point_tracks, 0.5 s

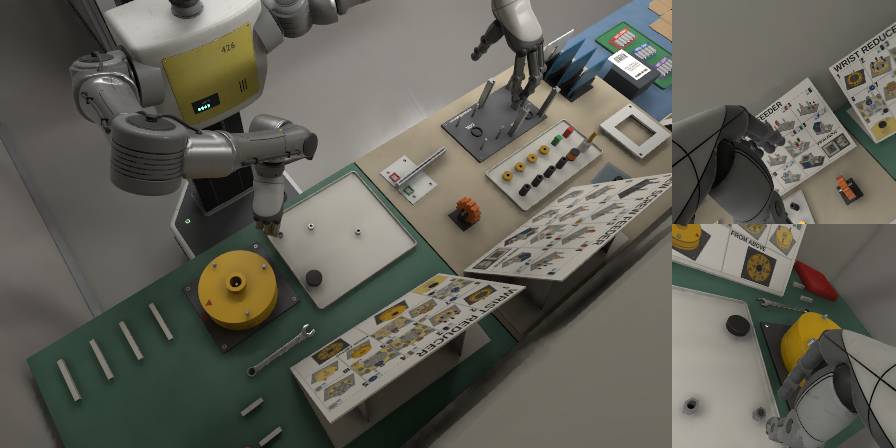R -142 2 1082, -4 46 89, -11 88 -46, 12, tips 15 31 134, 16 70 135, 7 47 81, -11 44 71. L 308 -287 865, -4 46 89, -60 -72 35, 104, tips 9 10 133, 25 -112 135, 7 -113 135, -11 -113 131. Base. Camera 1025, 4 -46 -88
0: (271.9, 198.3, 0.976)
1: (277.1, 218.0, 1.090)
2: (274.9, 229.5, 1.075)
3: (0.015, 0.031, 0.134)
4: (0.016, 0.070, 0.135)
5: (0.007, 0.047, 0.081)
6: (-0.011, 0.044, 0.071)
10: (520.6, 20.2, 0.759)
11: (472.5, 54.9, 0.887)
12: (519.0, 93.9, 0.844)
13: (0.009, 0.010, 0.133)
14: (0.025, -0.112, 0.135)
15: (0.007, -0.113, 0.135)
16: (-0.011, -0.113, 0.131)
base: (0.000, 0.000, 0.000)

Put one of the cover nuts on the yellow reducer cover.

0: (274.4, 204.2, 0.993)
1: (279.0, 223.0, 1.106)
2: (277.4, 234.7, 1.091)
3: (0.015, 0.030, 0.134)
4: (0.016, 0.071, 0.135)
6: (-0.011, 0.043, 0.071)
10: (520.6, 20.2, 0.759)
11: (472.5, 55.0, 0.887)
12: (519.1, 93.9, 0.844)
